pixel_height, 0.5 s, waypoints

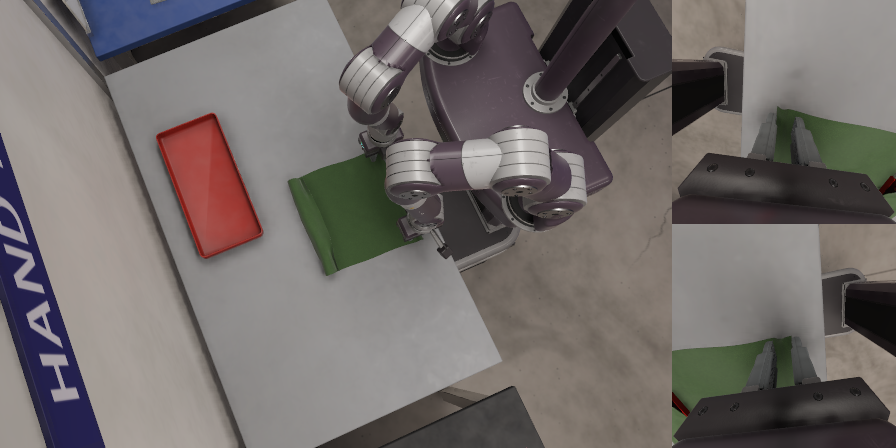R 88 1449 507, -1 100 -1, 92 1 39, 24. L 174 1449 305, 0 100 0, -92 0 -40, 24. Base. Camera 1462, -1 98 22, 100 1 0

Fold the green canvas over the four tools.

R377152010501500500483 L414231010501501500484 B500500500
